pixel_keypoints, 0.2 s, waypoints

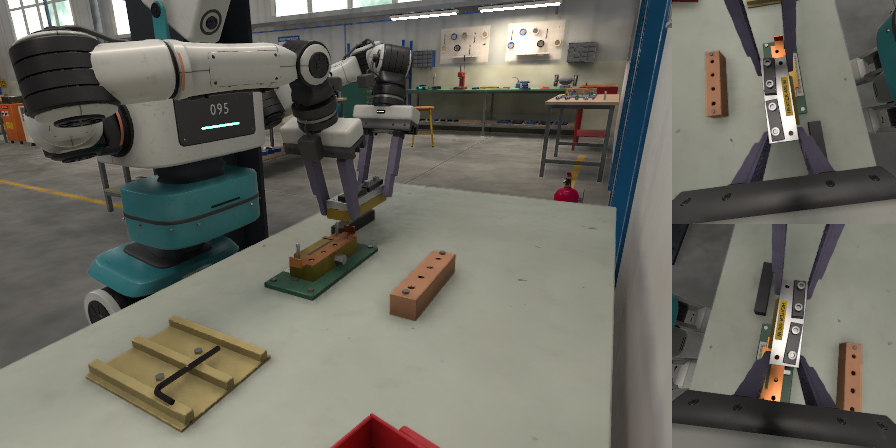R 7 -27 778, 20 79 58, 86 15 -50, 48. L 78 -71 889, -15 99 4, -86 -15 49, 48. Base. Camera 1137, -3 -95 -33

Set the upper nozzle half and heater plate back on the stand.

R467389450471479452498486457 L532360461510449457536454461 B500500500
